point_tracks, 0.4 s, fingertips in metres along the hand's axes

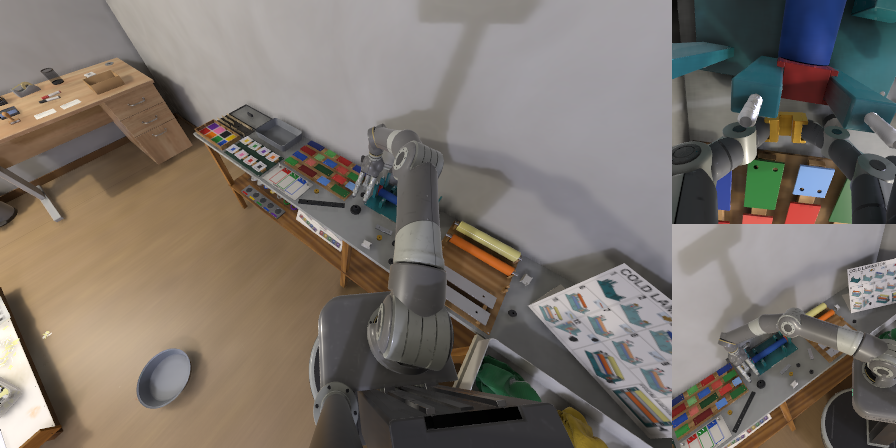R 175 -207 1151, 0 54 84, -54 71 -45, 27, tips 0 -25 175, 30 112 167, 0 25 178, -30 111 168. Base. Camera 897, 0 -54 -84
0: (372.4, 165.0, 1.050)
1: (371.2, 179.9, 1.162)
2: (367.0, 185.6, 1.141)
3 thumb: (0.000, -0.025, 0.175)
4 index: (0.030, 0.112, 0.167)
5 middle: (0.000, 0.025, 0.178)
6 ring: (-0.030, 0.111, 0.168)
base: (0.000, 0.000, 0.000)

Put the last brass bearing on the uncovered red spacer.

0: (366.6, 168.4, 1.013)
1: (365.3, 184.4, 1.121)
2: (362.3, 188.4, 1.107)
3 thumb: (0.000, -0.015, 0.173)
4 index: (0.030, 0.099, 0.175)
5 middle: (0.000, 0.009, 0.173)
6 ring: (-0.030, 0.100, 0.174)
